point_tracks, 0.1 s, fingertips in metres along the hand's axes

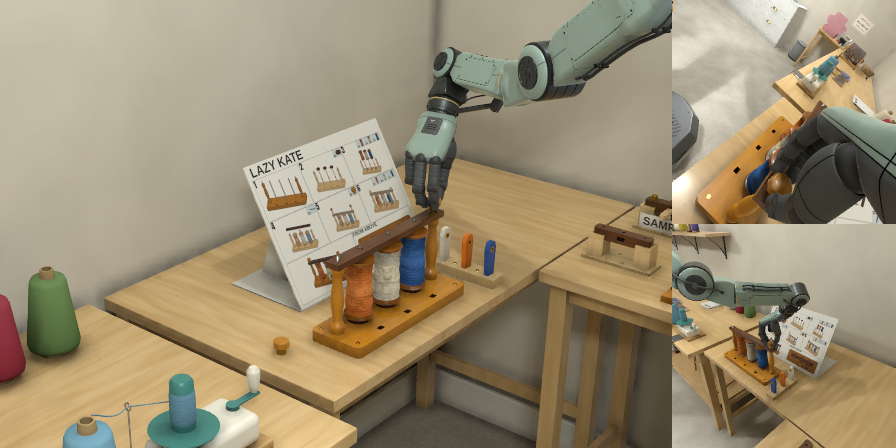R 194 -53 2197, 0 92 39, -48 34 -81, 22, tips 20 35 148, 30 76 150, 8 76 150, -13 49 77. Base. Camera 1013, 1 -92 -39
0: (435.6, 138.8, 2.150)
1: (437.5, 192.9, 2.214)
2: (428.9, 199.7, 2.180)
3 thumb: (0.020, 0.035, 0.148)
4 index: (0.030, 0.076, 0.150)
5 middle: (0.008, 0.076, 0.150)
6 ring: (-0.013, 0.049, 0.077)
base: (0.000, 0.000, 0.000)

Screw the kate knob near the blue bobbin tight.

0: (435.7, 138.9, 2.150)
1: (437.0, 194.5, 2.207)
2: (429.5, 198.3, 2.188)
3 thumb: (0.021, 0.048, 0.146)
4 index: (0.030, 0.070, 0.148)
5 middle: (0.008, 0.069, 0.148)
6 ring: (-0.013, 0.049, 0.074)
base: (0.000, 0.000, -0.001)
